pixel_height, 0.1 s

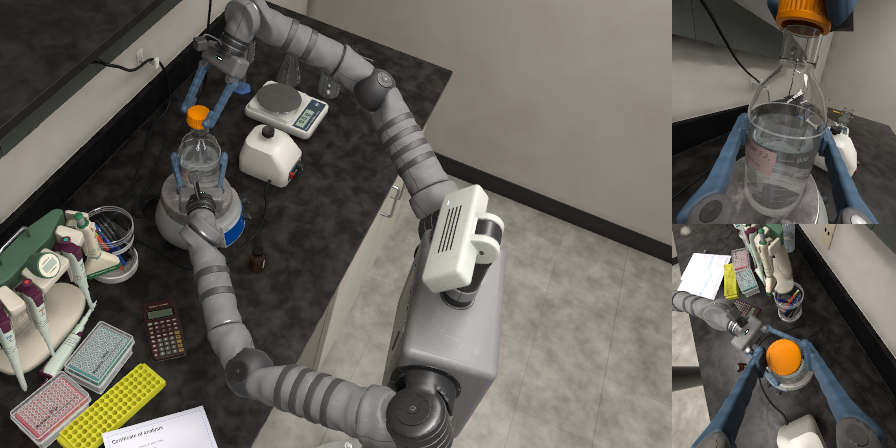R -152 1113 1266, -36 82 -45, -78 -1 63, 52. L -150 1262 1267, -15 5 99, 99 0 15, 104. Camera 1478, 11 75 65, 99 -15 0

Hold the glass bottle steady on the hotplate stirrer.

R198115359500500500484 L198159216500500500481
